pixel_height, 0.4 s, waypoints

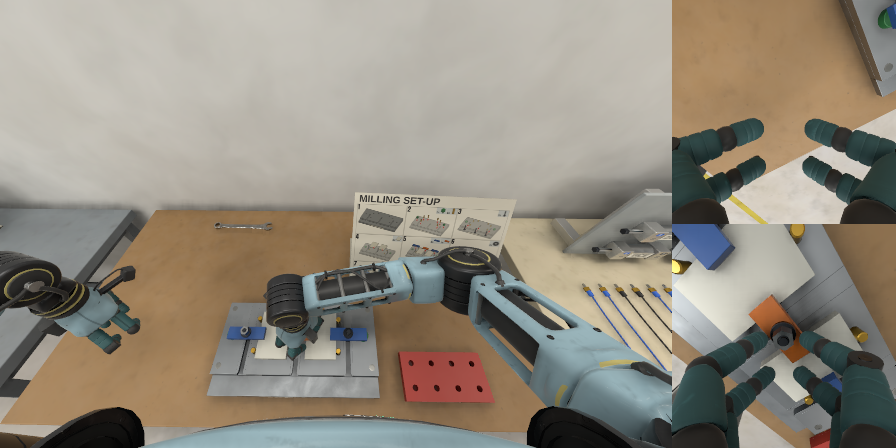R -81 586 142, 0 100 0, 62 0 78, 27, tips 19 -22 131, 19 22 131, -19 17 130, -19 -16 130. L -448 507 143, -1 100 0, 82 1 -58, 29, tips 19 23 109, 19 -23 109, -19 -23 109, -19 23 109. Base. Head 0 50. Camera 668, 0 76 65, 100 0 0

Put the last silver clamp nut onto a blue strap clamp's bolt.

R303332100500494500501t500500500i500500499m500505501r500495501 L125325161500500500501t500501500i500499500m500500500r500500499 B500500500
